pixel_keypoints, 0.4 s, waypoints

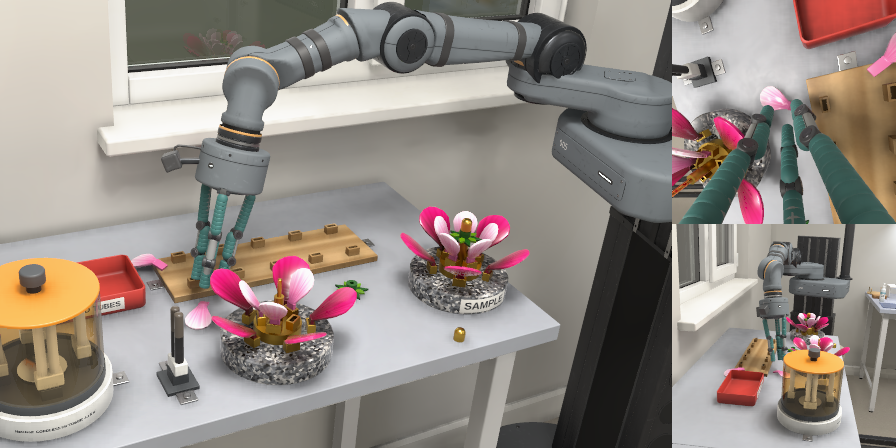R -190 76 1286, -24 95 19, -83 -30 48, 27. Base. Camera 746, 7 -88 -47

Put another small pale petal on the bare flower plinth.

R385500507379621507356605507
